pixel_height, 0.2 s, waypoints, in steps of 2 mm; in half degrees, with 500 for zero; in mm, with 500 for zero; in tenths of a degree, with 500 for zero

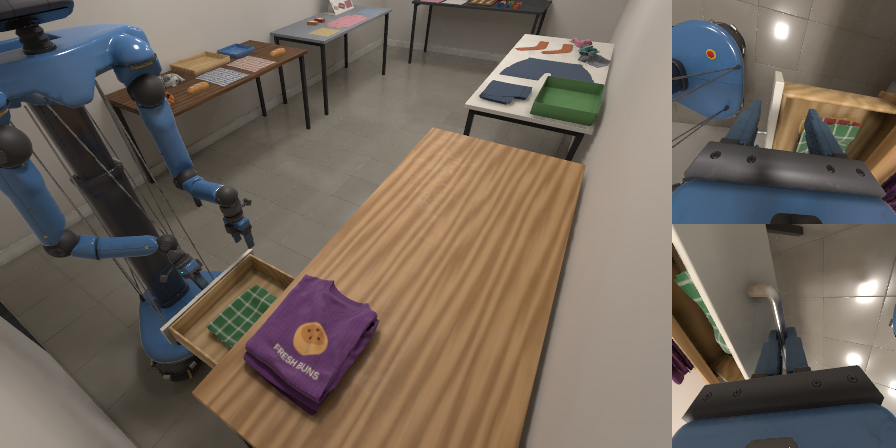R -546 1078 801, 52 79 -33, -67 61 43, 12. L -397 961 936, 6 100 -4, 84 -7 -54, 62. Base. Camera 1798, -3 68 73, 100 4 0

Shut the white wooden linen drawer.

R210291359500501500488 L243241418500500500500 B500500500
